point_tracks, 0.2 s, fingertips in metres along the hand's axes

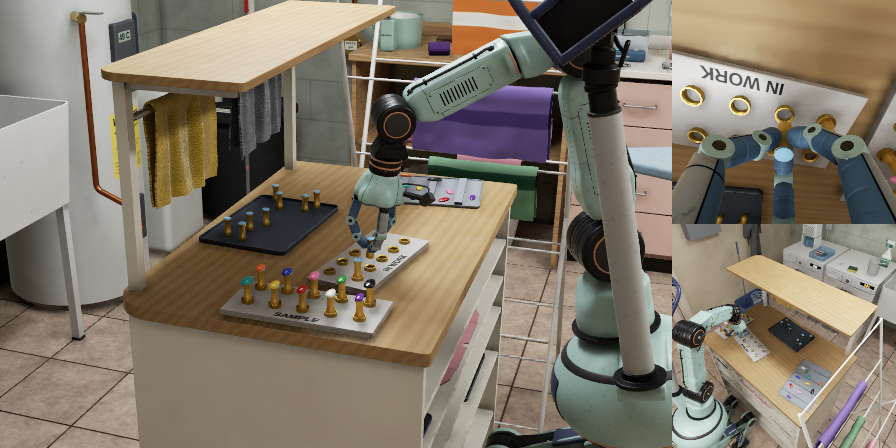R 66 37 1805, -15 90 41, -71 19 -68, 6, tips 0 -11 145, 10 6 145, -9 5 144. Base. Camera 1600, 0 -93 -36
0: (380.2, 184.5, 1.757)
1: (374.4, 241.1, 1.814)
2: (365.1, 243.9, 1.797)
3 thumb: (0.000, -0.011, 0.145)
4 index: (0.010, 0.006, 0.145)
5 middle: (-0.009, 0.005, 0.144)
base: (0.000, 0.000, 0.000)

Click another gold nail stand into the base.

0: (378.8, 191.5, 1.761)
1: (375.6, 247.4, 1.821)
2: (364.0, 251.3, 1.800)
3 thumb: (0.001, 0.011, 0.132)
4 index: (-0.014, -0.012, 0.124)
5 middle: (0.012, -0.008, 0.128)
